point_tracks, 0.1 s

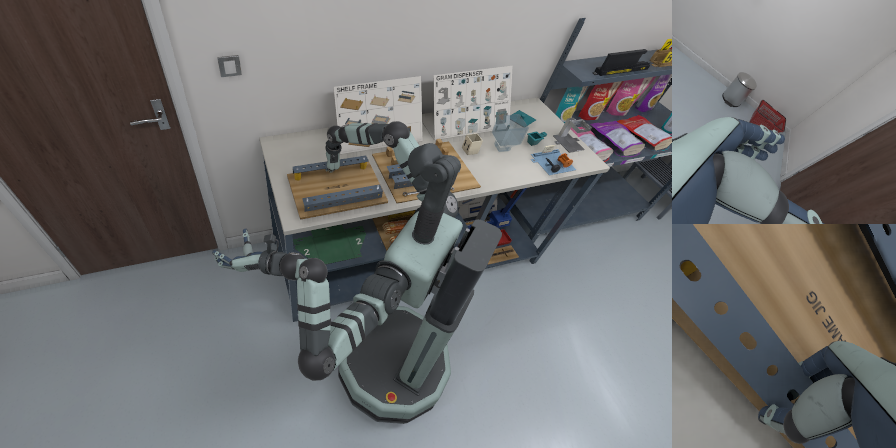R -23 -262 1776, -28 -2 96, 15 99 7, 6, tips 12 27 104, 15 44 104, 3 47 104, -10 43 101. L -287 52 1109, -57 -62 54, 78 -61 11, 81, tips 13 10 103, 18 -89 104, 3 -89 105, -11 -90 102. Base. Camera 2081, 4 -64 -77
0: (337.5, 159.5, 1.661)
1: (329.3, 160.1, 1.776)
2: (330.2, 166.0, 1.777)
3: (0.012, 0.027, 0.104)
4: (0.015, 0.044, 0.104)
5: (0.003, 0.047, 0.104)
6: (-0.010, 0.043, 0.101)
10: (249.9, 272.3, 1.044)
11: (244.9, 230.8, 1.114)
12: (215.0, 253.6, 1.103)
13: (0.013, 0.010, 0.103)
14: (0.018, -0.089, 0.104)
15: (0.003, -0.089, 0.105)
16: (-0.011, -0.090, 0.102)
base: (0.000, 0.000, 0.000)

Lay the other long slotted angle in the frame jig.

0: (337.4, 160.9, 1.667)
1: (329.4, 162.1, 1.781)
2: (330.1, 166.6, 1.783)
3: (0.016, 0.059, 0.088)
4: (0.016, 0.032, 0.099)
5: (0.004, 0.043, 0.103)
6: (-0.010, 0.039, 0.100)
10: (249.9, 272.5, 1.043)
11: (244.8, 230.9, 1.114)
12: (215.0, 253.7, 1.103)
